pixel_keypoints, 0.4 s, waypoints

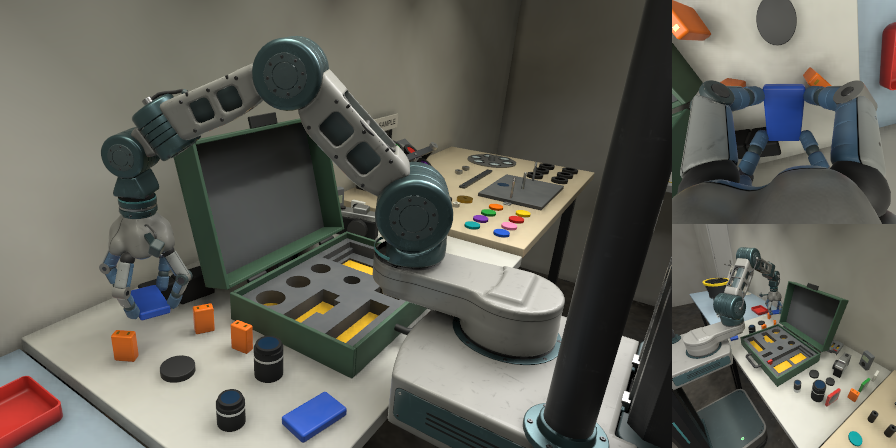R -333 127 900, -5 92 39, -98 -12 16, 74, tips 0 -46 157, 47 0 157, 0 47 157, -46 0 157. Base. Camera 563, 4 -92 -38

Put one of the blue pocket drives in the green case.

R362506489388604492345597487t500511497i481500495m500481495r519500495 B500500500
